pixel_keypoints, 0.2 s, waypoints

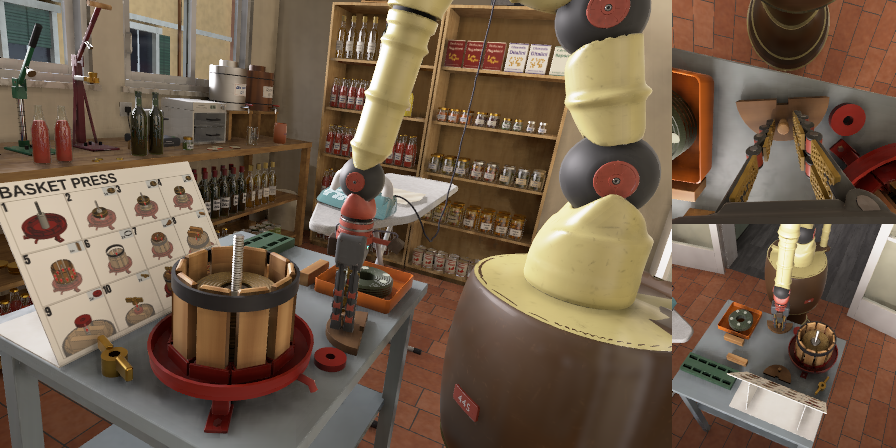R 17 182 876, -11 95 29, -21 26 -94, 29. Base. Camera 460, 11 -95 -29

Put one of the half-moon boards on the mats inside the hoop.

R515551500509632484507638515 B500500500
